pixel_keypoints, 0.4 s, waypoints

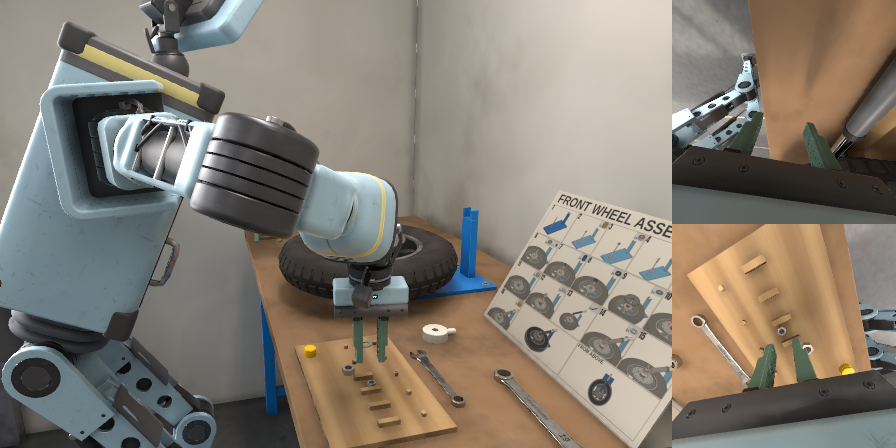R 54 205 771, 2 97 26, -100 3 -3, 24. L -194 40 1400, 4 99 -17, 100 -3 7, 57. Base. Camera 449, -2 -97 -25

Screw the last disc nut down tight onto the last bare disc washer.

R534592491547697491520700488 L432459501 B500500500
